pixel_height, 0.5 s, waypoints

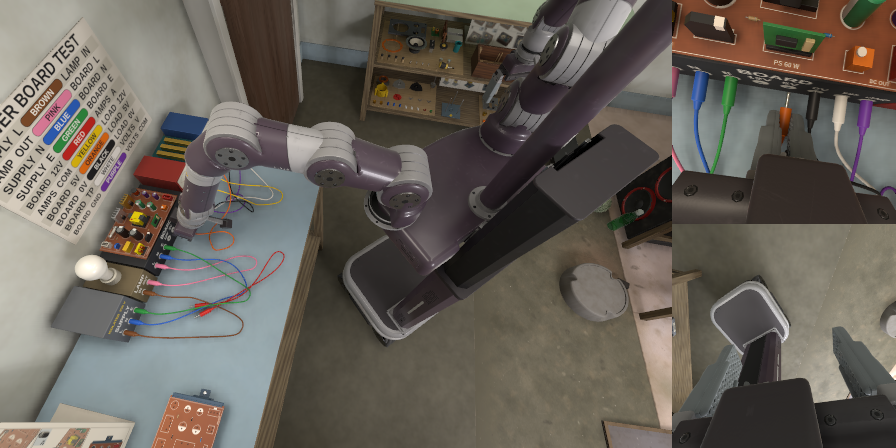R 529 646 763, 0 100 0, 97 0 24, 94. L -408 824 377, -48 87 10, 20 0 98, 11. Base. Camera 872, 3 90 44, 100 -4 0

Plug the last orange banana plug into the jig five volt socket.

R502094226500498500500 L180229047500501500489 B500500500
